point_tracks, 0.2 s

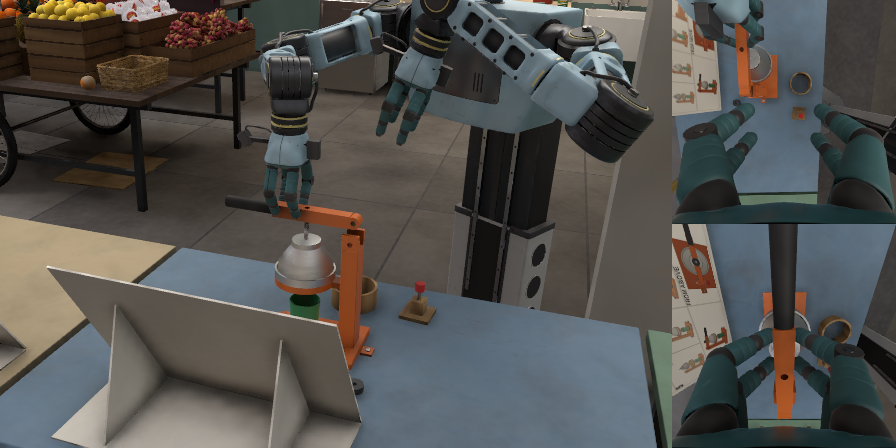R -81 -30 1208, -3 92 39, 30 -37 88, 15, tips 19 -15 130, 19 16 130, -19 16 130, -19 -16 130. L 103 -165 1185, -31 82 48, 31 -39 87, 61, tips 19 39 131, 19 -38 131, -19 -39 131, -19 39 131. Base. Camera 719, 3 -92 -40
0: (288.3, 137.7, 1.160)
1: (284.1, 209.1, 1.192)
2: (291.5, 202.0, 1.223)
3: (0.019, -0.015, 0.130)
4: (0.019, 0.016, 0.130)
5: (-0.019, 0.016, 0.130)
6: (-0.019, -0.016, 0.130)
10: (422.9, 58.0, 1.128)
11: (402.2, 118.6, 1.220)
12: (390.8, 131.4, 1.150)
13: (0.019, 0.039, 0.131)
14: (0.019, -0.038, 0.131)
15: (-0.019, -0.039, 0.131)
16: (-0.019, 0.039, 0.131)
base: (0.000, 0.000, 0.000)

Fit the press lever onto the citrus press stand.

0: (288.1, 140.8, 1.162)
1: (285.4, 210.3, 1.202)
2: (289.7, 206.0, 1.220)
3: (0.019, 0.006, 0.119)
4: (0.019, -0.019, 0.108)
5: (-0.019, -0.019, 0.109)
6: (-0.019, 0.018, 0.110)
10: (422.9, 57.9, 1.128)
11: (402.2, 118.5, 1.220)
12: (390.8, 131.4, 1.150)
14: (0.019, -0.039, 0.131)
15: (-0.019, -0.040, 0.131)
16: (-0.019, 0.040, 0.131)
